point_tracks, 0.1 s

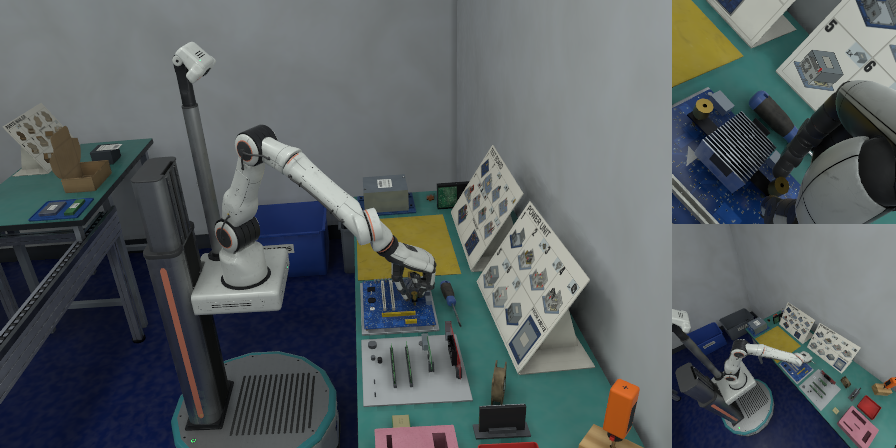R 227 201 1736, 9 89 45, 96 -19 19, 9, tips 21 45 176, 24 87 177, 9 64 99, -14 59 88, -31 58 79. Base. Camera 1048, -9 -88 -46
0: (412.1, 256.5, 1.682)
1: (408.6, 293.4, 1.733)
2: (417.9, 291.3, 1.739)
3: (0.021, 0.045, 0.176)
4: (0.024, 0.087, 0.177)
5: (0.009, 0.064, 0.099)
6: (-0.014, 0.059, 0.088)
7: (-0.031, 0.058, 0.079)
base: (0.000, 0.000, 0.000)

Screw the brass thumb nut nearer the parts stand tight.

0: (412.2, 256.4, 1.682)
1: (409.7, 293.0, 1.734)
2: (416.8, 291.4, 1.738)
3: (0.007, 0.051, 0.176)
4: (0.037, 0.082, 0.178)
5: (0.009, 0.063, 0.099)
7: (-0.030, 0.058, 0.079)
